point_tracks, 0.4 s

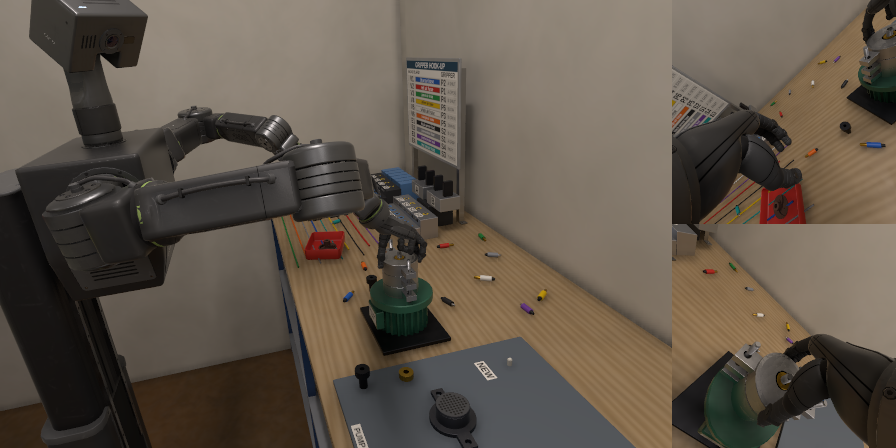R 136 76 953, 10 92 37, 97 -17 18, 69, tips 12 -3 105, 20 79 106, 5 79 106, -8 36 47, -19 35 42. L -38 -68 1160, 9 92 37, -97 17 -17, 32, tips 12 -17 104, 20 -61 105, 5 -62 105, -8 -34 56, -18 -33 50. Base. Camera 604, -9 -92 -37
0: (396.3, 205.6, 0.908)
1: (378.9, 262.5, 0.945)
2: (418.5, 254.7, 0.961)
3: (0.012, -0.003, 0.105)
4: (0.020, 0.079, 0.106)
5: (0.005, 0.079, 0.106)
6: (-0.008, 0.036, 0.047)
7: (-0.019, 0.035, 0.042)
10: (315.1, 151.1, 1.115)
11: (310.4, 198.3, 1.155)
12: (329.9, 195.2, 1.164)
13: (0.012, -0.017, 0.104)
14: (0.020, -0.061, 0.105)
15: (0.005, -0.062, 0.105)
16: (-0.008, -0.034, 0.056)
17: (-0.018, -0.033, 0.050)
base: (0.000, 0.000, 0.000)

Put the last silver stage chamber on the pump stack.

0: (395.9, 202.5, 0.905)
1: (378.2, 259.7, 0.942)
2: (418.5, 251.9, 0.958)
3: (0.012, -0.004, 0.105)
4: (0.020, 0.080, 0.106)
5: (0.005, 0.080, 0.106)
10: (315.0, 151.1, 1.115)
11: (310.3, 198.3, 1.155)
12: (329.8, 195.2, 1.164)
13: (0.013, -0.017, 0.104)
17: (-0.018, -0.033, 0.049)
